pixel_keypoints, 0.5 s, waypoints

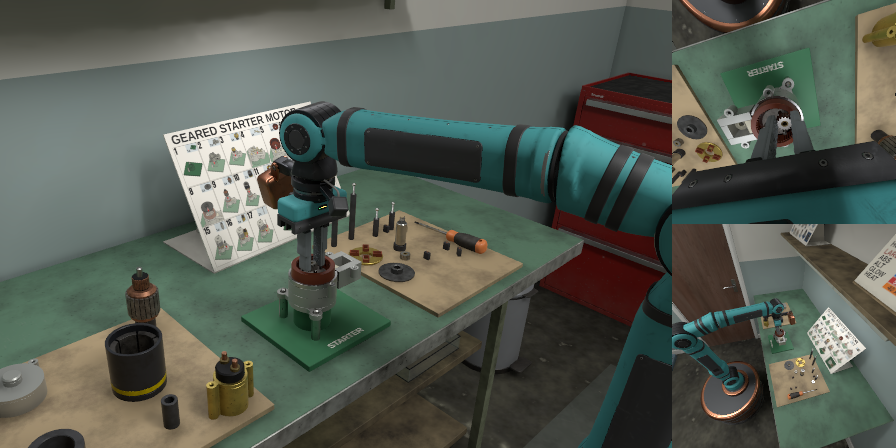R -40 61 1030, -3 90 43, -74 27 -61, 19. Base. Camera 654, 4 -90 -44

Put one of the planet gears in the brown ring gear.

R476461502481554499468562505 B500500500
